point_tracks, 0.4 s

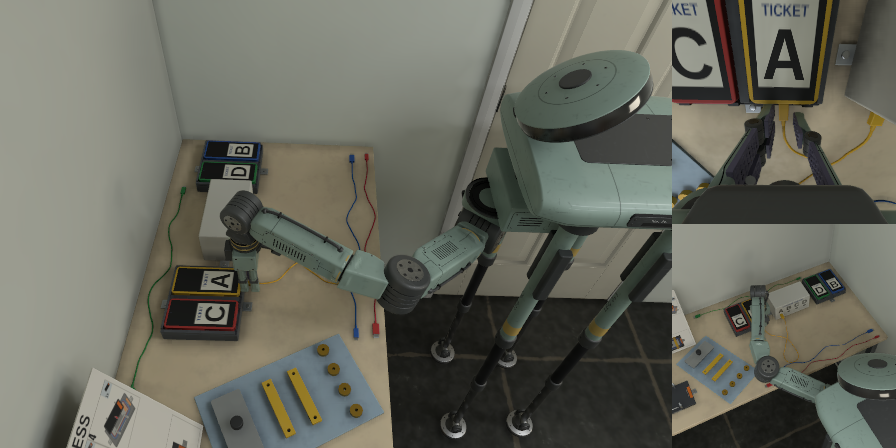R -206 135 1301, -5 65 76, -1 -76 65, 24. Base. Camera 1983, 5 -65 -76
0: (245.4, 248.4, 1.210)
1: (248.6, 286.4, 1.287)
2: (250.2, 271.3, 1.316)
base: (0.000, 0.000, 0.000)

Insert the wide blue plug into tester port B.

0: (253.8, 232.8, 1.205)
1: (255.8, 272.0, 1.282)
2: (258.0, 257.1, 1.310)
